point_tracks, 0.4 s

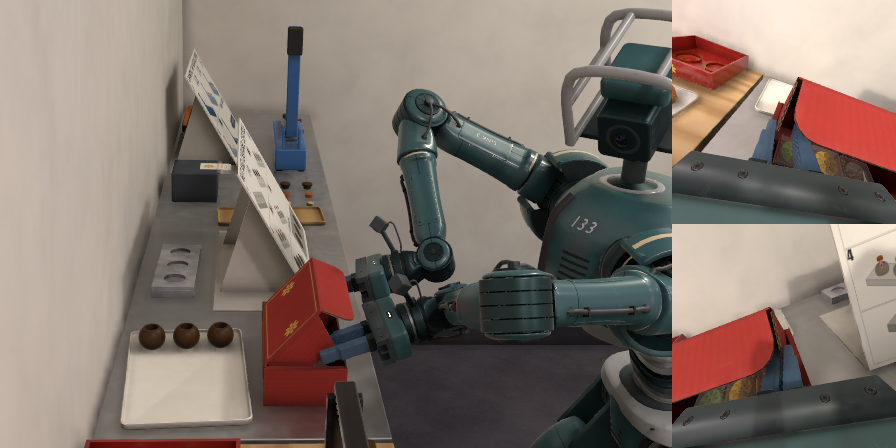R -31 117 1617, -96 27 9, 2 -25 97, 2. L -14 191 1433, -95 31 -4, -18 -42 89, 22. Base. Camera 1633, 5 -94 -34
0: (384.6, 273.0, 1.607)
1: (316.7, 293.6, 1.606)
2: (317.1, 289.4, 1.628)
10: (400.5, 323.8, 1.438)
11: (323.2, 341.3, 1.452)
12: (327.9, 356.4, 1.414)
base: (0.000, 0.000, 0.000)

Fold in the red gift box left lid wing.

0: (384.5, 273.3, 1.606)
1: (316.7, 293.7, 1.607)
2: (317.1, 289.9, 1.627)
10: (426.4, 299.3, 1.398)
11: (352.9, 331.6, 1.422)
12: (355.8, 341.5, 1.381)
